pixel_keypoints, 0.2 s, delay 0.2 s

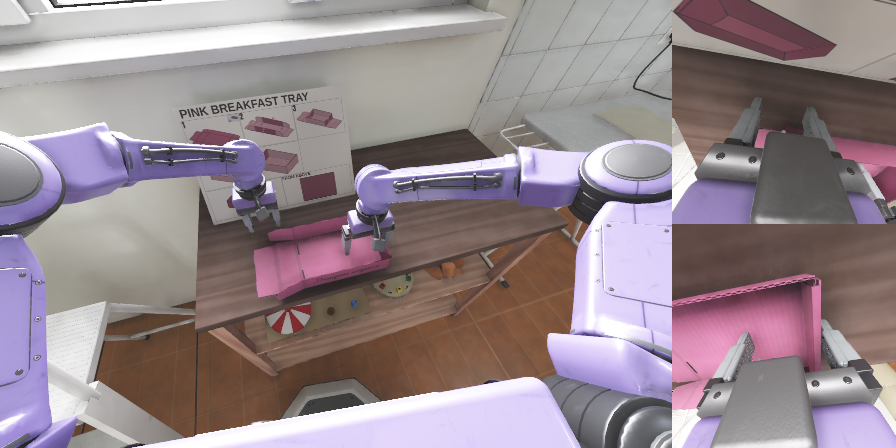R 76 53 670, -1 61 79, 96 -21 17, 93. L -191 -3 688, 0 61 79, 96 -21 16, 60. Base. Camera 576, 0 -61 -79

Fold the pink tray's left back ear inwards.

R531493525506543524549527520 L413478461441517466410527466
